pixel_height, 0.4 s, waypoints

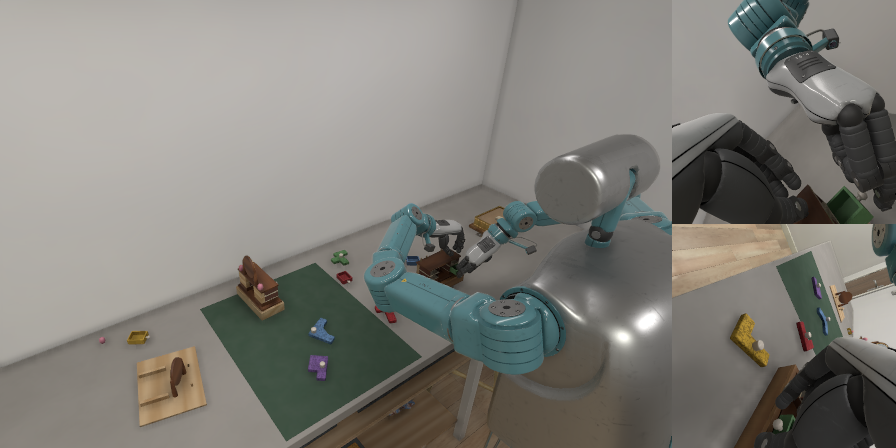R 386 780 1032, -23 92 32, -82 0 -57, 16, tips 16 25 124, 15 69 125, 6 43 74. L 356 734 1079, 34 93 16, -84 37 -40, 8, tips 15 -35 125, 21 -58 126, 4 -58 125. Base. Camera 844, 0 51 86, 100 -1 0

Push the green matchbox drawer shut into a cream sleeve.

R463271064499503500492t499505500i500495500m500500501 L453250106500501499508t499508501i500500500m500501500 B500501500
